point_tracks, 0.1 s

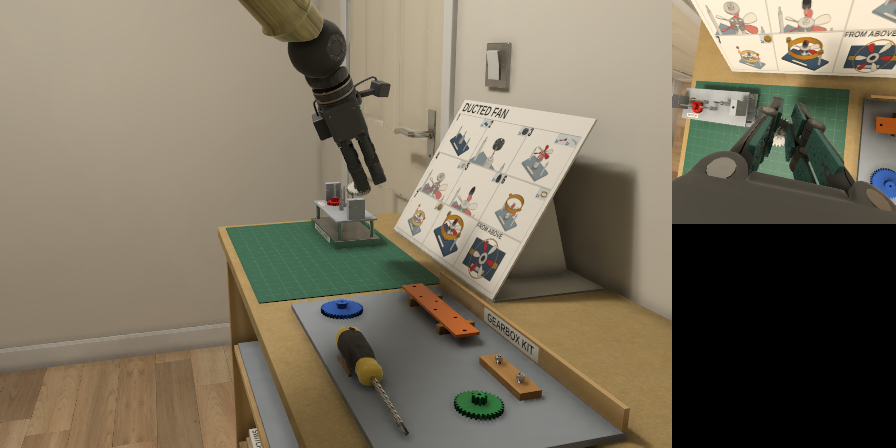R 53 -85 1096, 35 76 54, 11 54 -83, 15. Base. Camera 360, -1 -97 -25
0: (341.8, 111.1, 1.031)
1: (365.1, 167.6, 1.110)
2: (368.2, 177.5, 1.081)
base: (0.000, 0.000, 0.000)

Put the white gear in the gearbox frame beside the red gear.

0: (336.7, 106.5, 1.080)
1: (359.1, 161.5, 1.158)
2: (360.4, 169.7, 1.135)
